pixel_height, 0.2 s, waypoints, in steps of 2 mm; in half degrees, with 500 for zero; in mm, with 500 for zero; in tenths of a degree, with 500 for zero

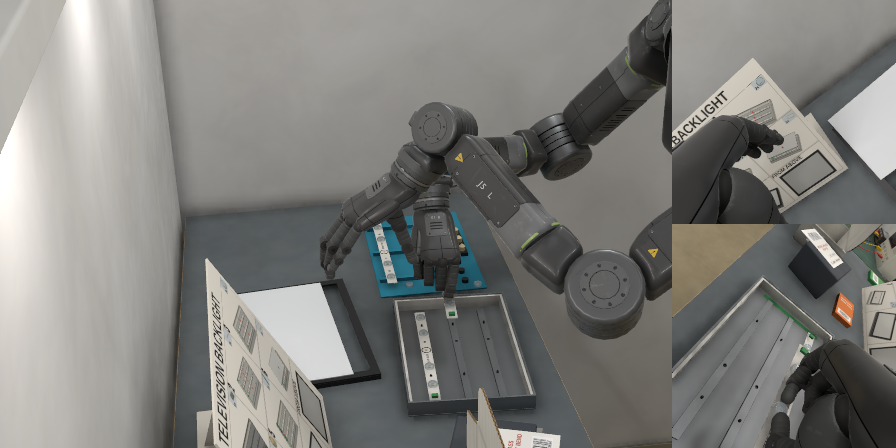R 132 950 1576, -1 100 3, 5 3 -100, 4, tips 18 33 107, 18 57 108, 6 45 63, -10 43 55, -22 42 51. L 11 774 1382, 0 100 0, 100 0 9, 96, tips 15 12 123, 21 -106 124, 4 -106 125, -13 -107 122, -28 -104 102. Base. Camera 1827, -2 46 89, 100 5 0

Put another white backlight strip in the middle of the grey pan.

R453314437500501499497t500504497i501494496m500499501r500500500l500500500 L370259527500500500500 B500500500
